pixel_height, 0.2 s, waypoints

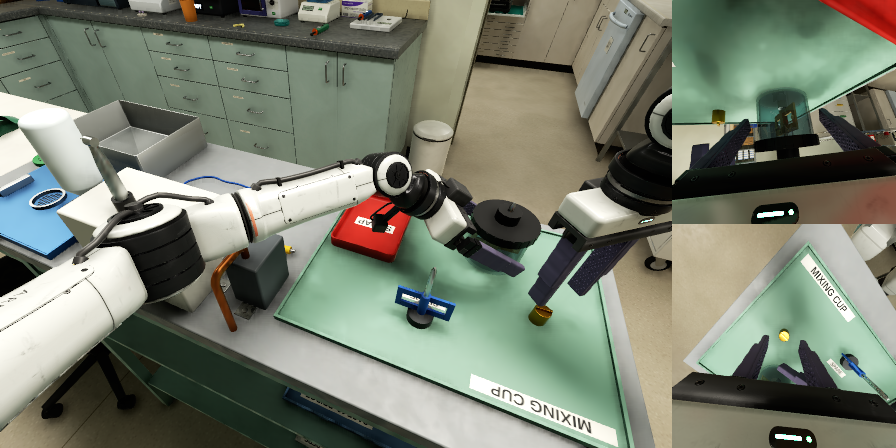R 313 379 274, 0 100 0, -97 0 -25, 56. L 278 412 406, 82 57 8, -10 1 99, 128. Camera 464, 0 68 73, 100 0 0

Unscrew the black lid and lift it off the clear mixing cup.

R567247144499600500500 L497239046500499500460
